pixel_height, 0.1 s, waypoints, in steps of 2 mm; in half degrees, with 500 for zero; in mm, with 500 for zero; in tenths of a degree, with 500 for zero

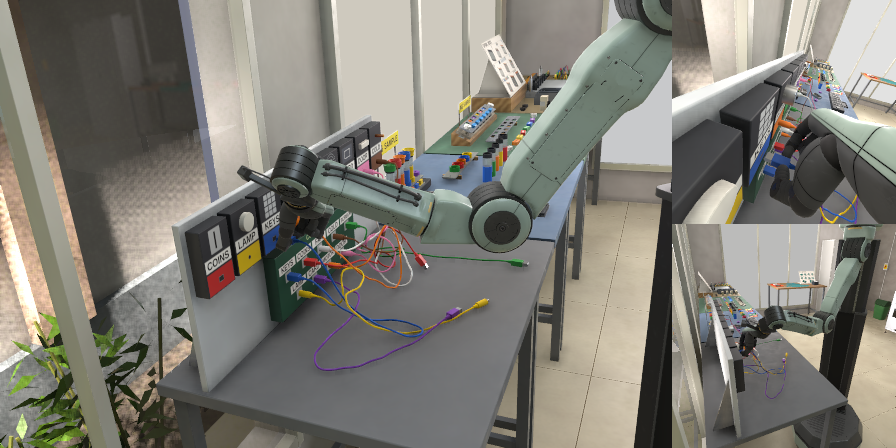R -128 492 1164, -34 92 21, 45 -4 89, 4, tips 24 39 128, 25 69 131, 8 54 75, -14 52 67. Base. Camera 1550, -3 36 93, 100 8 0

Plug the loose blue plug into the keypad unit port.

R288243529500499500496t501508497i501492495m500500500r499500501 B500500500
